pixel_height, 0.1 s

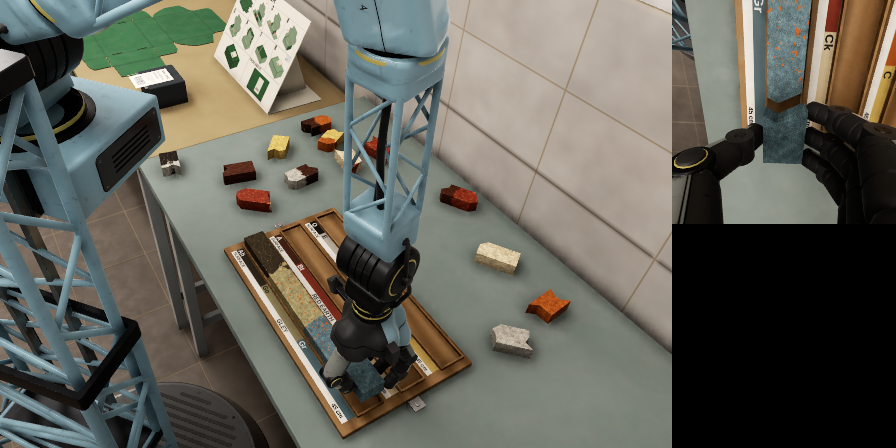R 78 806 498, 1 100 2, 85 -2 52, 39, tips 0 -32 175, 30 30 178, 0 30 178, -30 30 178. Base. Camera 889, 3 69 73, 100 -4 0

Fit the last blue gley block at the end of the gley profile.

R361375068500500500485t500512497i500494499m500493498r500493498 B500500500
